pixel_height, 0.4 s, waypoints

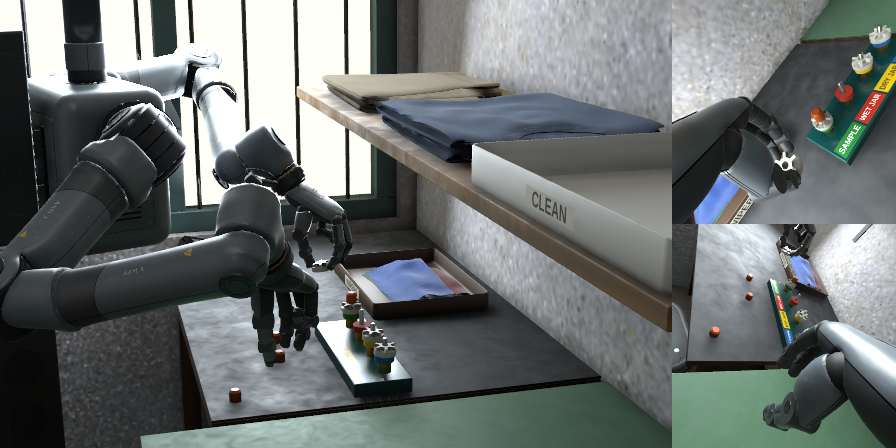R -78 498 1261, 1 100 -2, 40 2 92, 46, tips 16 16 124, 26 78 124, 6 78 124, -13 40 66. L -31 515 1705, -1 100 -1, -98 -1 18, 21, tips 17 -28 123, 25 -65 124, 6 -65 124, -14 -42 56. Base. Camera 633, 0 26 97, 100 1 0

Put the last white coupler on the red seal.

R280345135500500500499t500500500i500501500m500501500r500500500 L350284110500520499485t501489497i500505499m500507497r500500500 B500500500
